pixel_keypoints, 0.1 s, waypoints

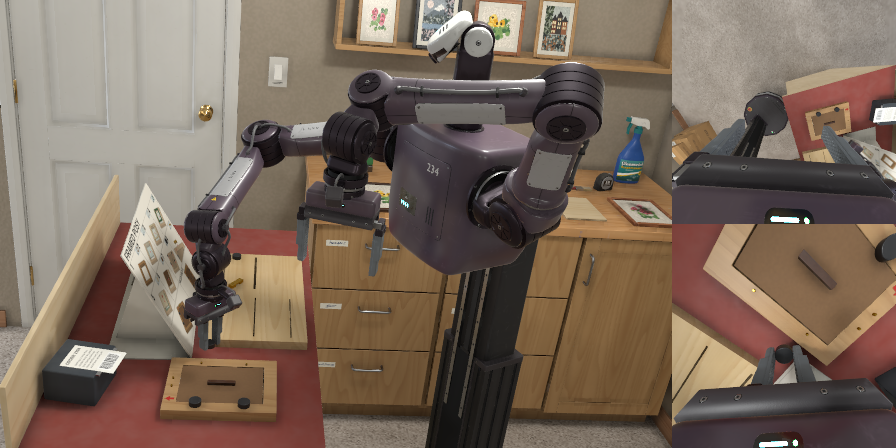R -286 265 1693, -8 91 41, -66 26 -70, 25. L 2 58 1213, -9 91 41, -95 -19 23, 110. Base. Camera 1020, 9 -91 -41

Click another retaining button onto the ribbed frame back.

R367622480370689475362694485 L507451500463539500539565500 B500500500
